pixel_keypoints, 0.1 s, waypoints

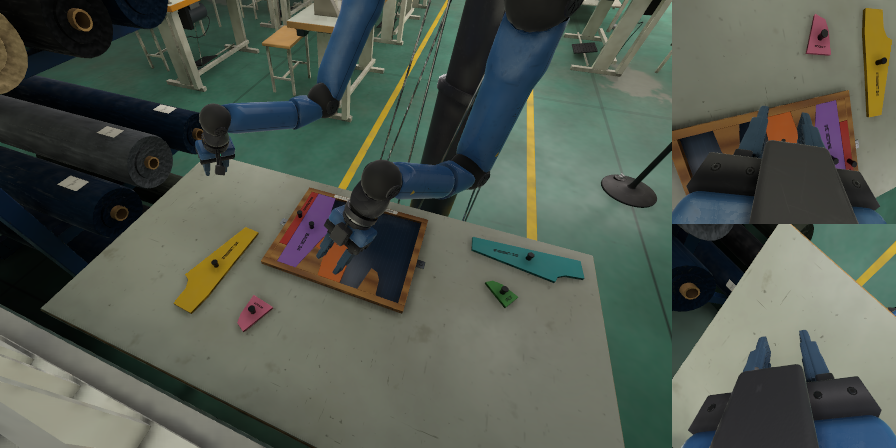R -373 -172 944, -34 38 86, 84 -28 46, 42. L -11 81 686, -43 73 54, -71 -64 30, 42. Base. Camera 684, -1 -65 -76

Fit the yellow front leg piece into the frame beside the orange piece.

R378402465370437475386426471 L532505454495561439520582456 B500500500
